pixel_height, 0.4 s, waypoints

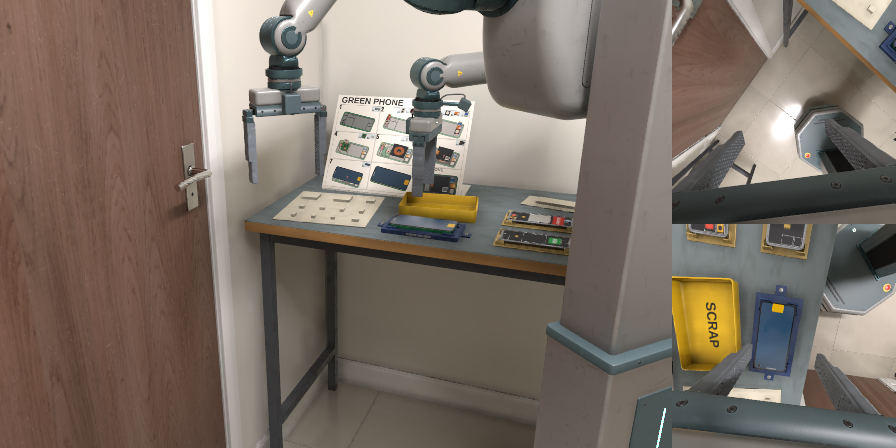R 207 409 1410, 0 100 1, -37 0 -93, 100. L -98 316 1180, 0 100 0, 91 0 42, 128. Base. Camera 534, 0 34 94, 100 0 0

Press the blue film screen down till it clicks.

R422184126499501500500 L286172218500500500500 B500500500
